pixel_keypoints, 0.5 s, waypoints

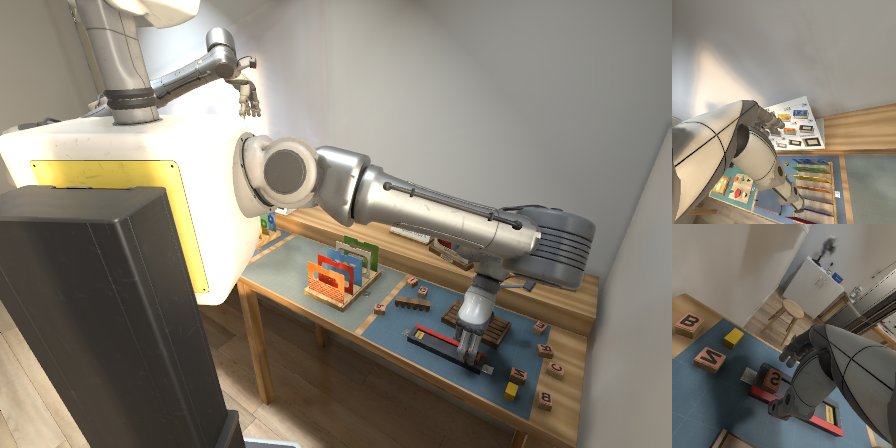R 335 305 820, 3 90 43, -65 34 -68, 62, tips 12 10 134, 26 89 135, 7 87 135, -11 44 69. L -287 -362 1122, 3 89 45, -11 45 -88, 104, tips 9 10 133, 25 -112 135, 6 -113 135, -11 -113 131. Base. Camera 701, -3 -89 -45

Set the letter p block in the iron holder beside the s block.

R588580599595632570571640619t501504500i501498500m500500500r500500502 L409279500 B500500500
